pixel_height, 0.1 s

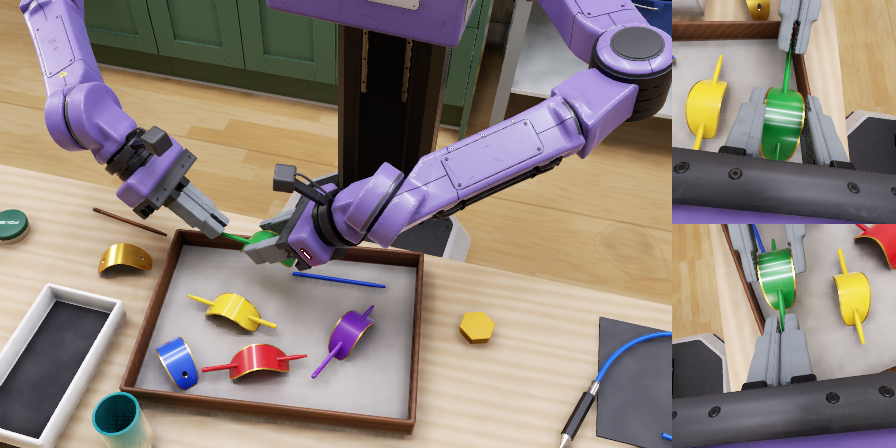R -162 688 578, 70 66 -28, -37 0 -93, 5. L -93 689 551, -71 65 28, 37 1 93, 34. Camera 768, 0 77 64, 100 0 0

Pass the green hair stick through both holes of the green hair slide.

R226227081500500500495 L264240079500500500490
